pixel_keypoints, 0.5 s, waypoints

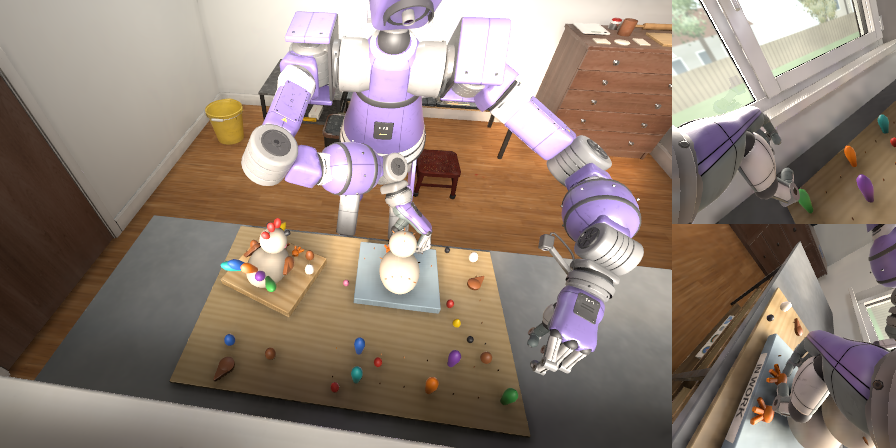R 182 73 881, -23 90 38, 93 31 -18, 5, tips 17 31 107, 18 58 108, 7 44 67, -10 41 60. L 326 224 575, -36 81 46, 41 -31 86, 26, tips 17 -18 106, 16 -75 108, 6 -43 74, -10 -40 66. Base. Camera 728, 0 -70 -72

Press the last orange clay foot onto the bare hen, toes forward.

R584478500566541499572543500t499502499i501497499m500500501r500500501 L741625502691684505693714498t500501500i500499500m500500500r500500499
